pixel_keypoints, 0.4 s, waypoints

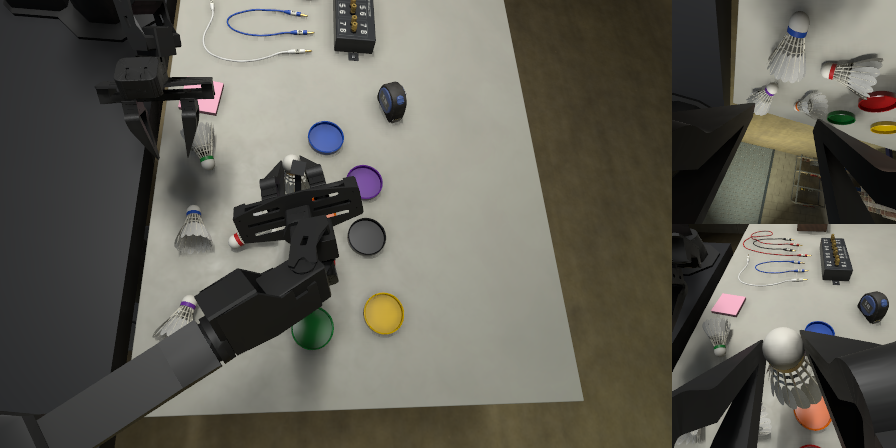R -59 -77 546, -16 -64 75, 97 -25 -1, 25. L -250 -111 611, 1 87 49, 98 -10 17, 42. Camera 737, 13 -32 -94

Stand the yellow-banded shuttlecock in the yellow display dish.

R500584438493479453524481446 L318265500355388499317392501
